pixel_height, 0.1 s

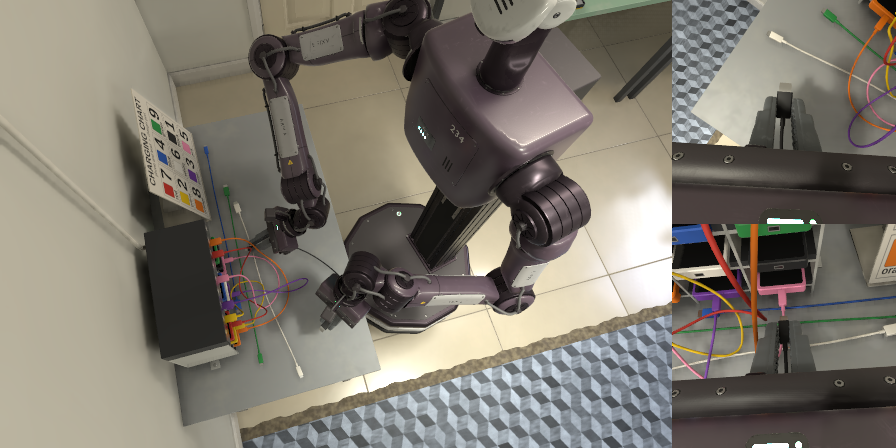R -168 1163 395, -74 64 -20, -26 0 96, 10. L 23 1095 190, -30 90 -31, -73 0 69, 14. Base. Camera 1255, 3 93 37, 100 -4 0

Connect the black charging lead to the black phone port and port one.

R240248092500500500490 L328326167500501499486 B500500500
